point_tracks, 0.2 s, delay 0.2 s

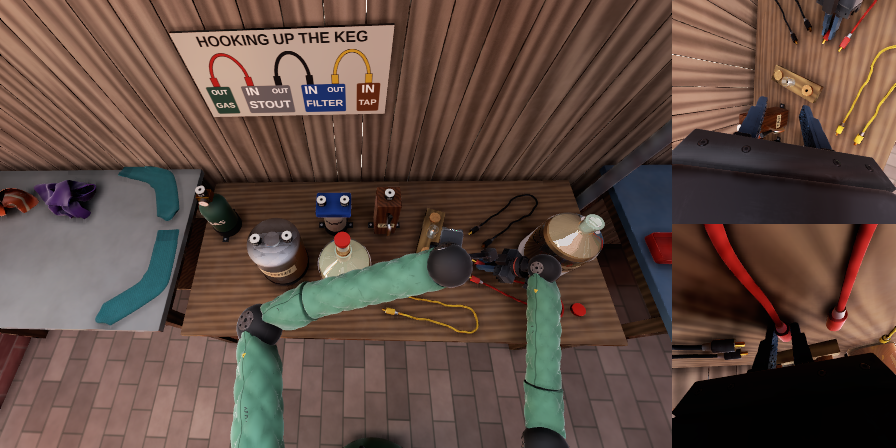R 531 144 1135, -51 4 86, -54 77 -35, 20. L 299 53 829, 33 -15 93, -9 98 19, 46. Base. Camera 1125, -5 -44 -89
0: (514.1, 265.3, 1.032)
1: (483.2, 258.3, 1.142)
2: (479.1, 267.2, 1.128)
10: (447.9, 253.9, 0.718)
11: (445.6, 255.0, 0.836)
12: (449.7, 231.0, 0.823)
base: (0.000, 0.000, 0.000)

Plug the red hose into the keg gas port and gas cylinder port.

0: (515.1, 265.9, 1.024)
1: (483.1, 260.2, 1.132)
2: (480.9, 264.7, 1.125)
10: (448.9, 253.8, 0.718)
11: (445.7, 254.9, 0.837)
12: (450.1, 231.0, 0.825)
